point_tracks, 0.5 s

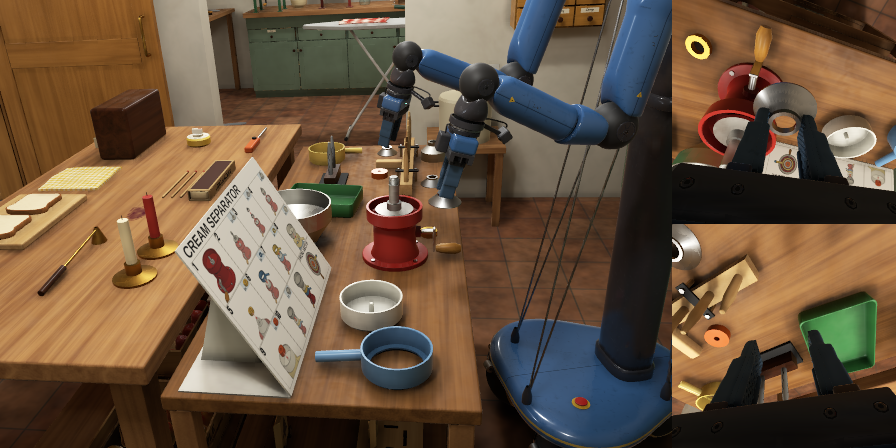R 139 -228 1634, -18 85 50, -41 40 -82, 48. L 227 -73 1264, -21 88 42, -2 43 -90, 31. Base. Camera 664, -6 -90 -42
0: (397.1, 95.0, 1.574)
1: (391.2, 134.1, 1.662)
2: (382.4, 141.4, 1.607)
10: (462.1, 132.8, 1.213)
11: (446.7, 192.3, 1.241)
12: (443.1, 183.1, 1.287)
base: (0.000, 0.000, 0.000)

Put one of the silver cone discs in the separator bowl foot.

0: (393.8, 90.3, 1.664)
1: (393.9, 127.0, 1.755)
2: (378.1, 132.7, 1.712)
10: (433.0, 97.9, 1.213)
11: (417.2, 155.3, 1.257)
12: (417.0, 152.1, 1.275)
